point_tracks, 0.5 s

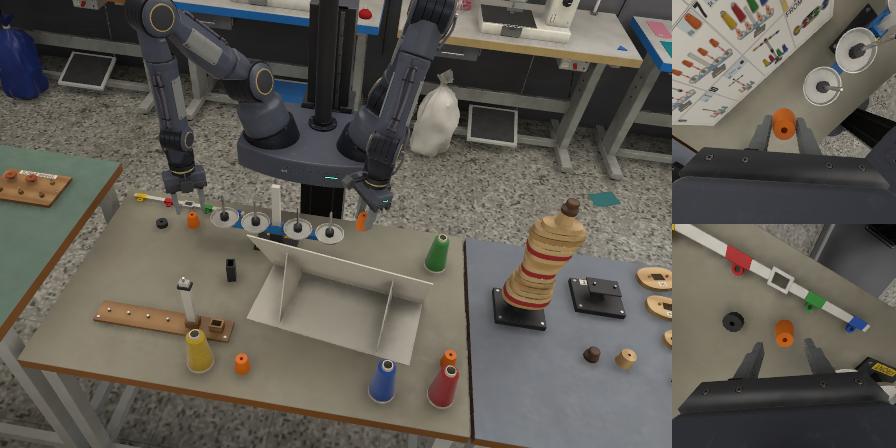R -419 -48 1484, -1 80 61, 93 -22 30, 58. L 73 -11 1342, -18 75 64, -47 -64 61, 34. Base. Camera 1099, 6 -71 -70
0: (182.2, 170.4, 1.411)
1: (175.3, 209.0, 1.472)
2: (202.8, 203.4, 1.496)
10: (373.6, 182.0, 1.265)
11: (357.9, 212.3, 1.358)
12: (368.4, 225.4, 1.325)
base: (0.000, 0.000, 0.000)

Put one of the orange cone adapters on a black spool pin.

10: (337.3, 159.3, 1.249)
11: (326.7, 190.9, 1.345)
12: (329.0, 202.1, 1.314)
